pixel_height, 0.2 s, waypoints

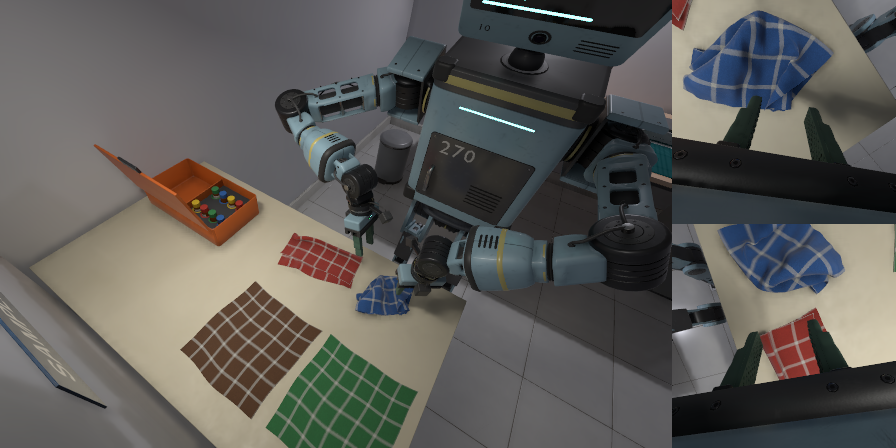R 122 695 545, 17 96 -24, -56 -10 -82, 51. L 245 742 430, -3 99 15, 100 2 3, 48. Base. Camera 831, 4 74 67, 100 -6 0

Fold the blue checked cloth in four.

R352243144505498491500 L404289082487526500496 B500500500
